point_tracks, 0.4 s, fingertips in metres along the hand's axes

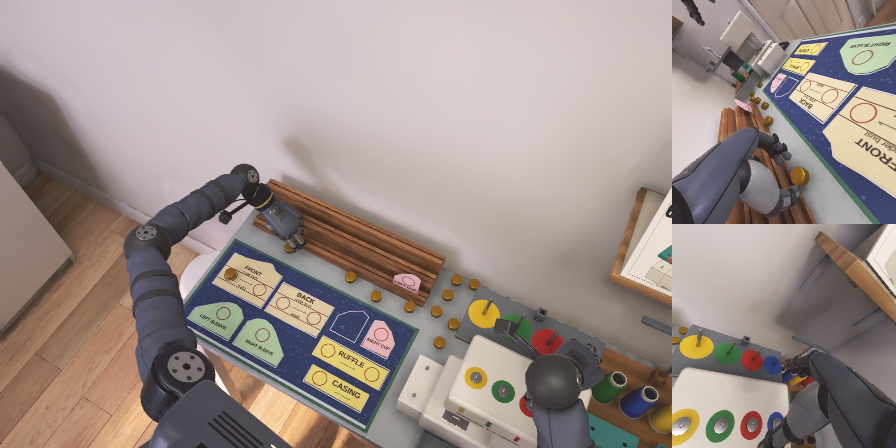R 378 262 990, 2 55 83, 80 -51 32, 96, tips 15 -12 123, 21 106 124, 4 106 125, -13 107 122, -28 104 102. L -126 45 1507, 13 47 87, -77 -50 39, 35, tips 15 -22 124, 24 -72 125, 7 -72 125, -10 -40 66, -22 -39 59. Camera 2085, -2 -55 -83
0: (575.3, 348.0, 0.890)
1: (529.4, 393.6, 0.972)
2: (574.2, 353.8, 1.009)
3 thumb: (0.015, -0.012, 0.123)
4 index: (0.021, 0.106, 0.124)
5 middle: (0.004, 0.106, 0.125)
6 ring: (-0.013, 0.107, 0.122)
7 little: (-0.028, 0.104, 0.102)
10: (277.6, 218.3, 1.403)
11: (279.8, 234.8, 1.518)
12: (295.3, 245.5, 1.496)
13 thumb: (0.015, -0.022, 0.124)
14 index: (0.024, -0.072, 0.125)
15 middle: (0.007, -0.072, 0.125)
16 ring: (-0.010, -0.040, 0.066)
17 little: (-0.022, -0.039, 0.059)

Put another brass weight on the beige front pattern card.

0: (575.1, 348.0, 0.890)
1: (529.2, 393.7, 0.971)
2: (574.0, 353.8, 1.009)
10: (277.8, 221.6, 1.414)
11: (280.7, 238.1, 1.528)
12: (294.6, 247.8, 1.508)
13 thumb: (0.015, -0.026, 0.124)
14 index: (0.024, -0.068, 0.125)
15 middle: (0.007, -0.068, 0.125)
17 little: (-0.021, -0.039, 0.058)
